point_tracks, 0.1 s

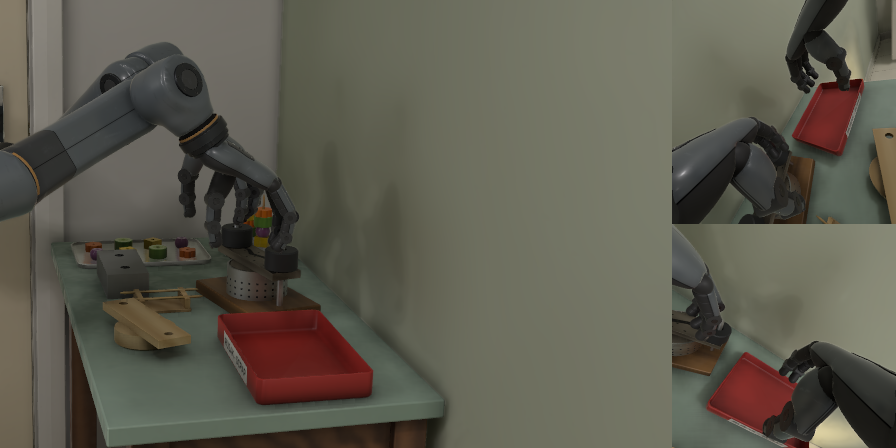R -118 17 1472, -6 97 24, 98 1 20, 61, tips 17 8 124, 27 86 125, 6 86 125, -16 86 121. L -175 -20 1628, -6 97 24, -96 -12 24, 62, tips 17 -8 124, 27 -86 125, 6 -86 125, -16 -86 121. Camera 1344, 5 -97 -24
0: (249.1, 146.1, 1.443)
1: (214.0, 235.7, 1.464)
2: (275.7, 236.3, 1.480)
3: (0.017, 0.008, 0.124)
4: (0.027, 0.086, 0.125)
5: (0.006, 0.086, 0.125)
6: (-0.016, 0.086, 0.121)
10: (217.5, 127.9, 1.599)
11: (188.4, 206.3, 1.638)
12: (241.1, 212.8, 1.618)
13: (0.017, -0.008, 0.124)
14: (0.027, -0.086, 0.125)
15: (0.006, -0.086, 0.125)
16: (-0.016, -0.086, 0.121)

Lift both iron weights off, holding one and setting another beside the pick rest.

0: (249.7, 145.1, 1.445)
1: (214.7, 234.7, 1.466)
2: (276.1, 235.2, 1.483)
10: (217.7, 127.8, 1.601)
11: (188.5, 206.2, 1.639)
12: (241.4, 212.7, 1.620)
13: (0.017, -0.007, 0.124)
